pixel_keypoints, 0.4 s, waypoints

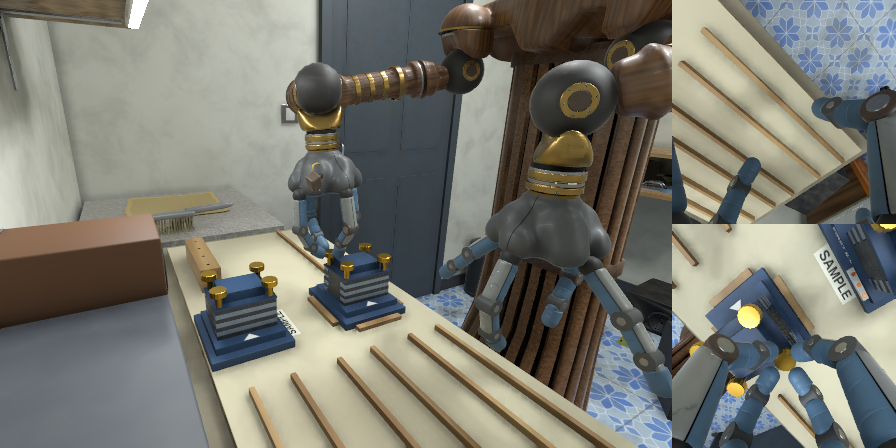R -11 42 718, 7 96 28, -62 -18 77, 24, tips 0 -22 178, 22 2 178, -1 22 178, -21 1 178. L 250 134 500, -2 95 31, 87 -13 47, 88, tips 0 54 179, 146 0 158, 0 -54 179, -146 0 157. Camera 391, 2 -95 -31

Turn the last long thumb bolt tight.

R488439500506532519481532482t500499500i501500499m500501500r499500500 L705524499711636498661667502t500500500i501500500m500500500r500500501
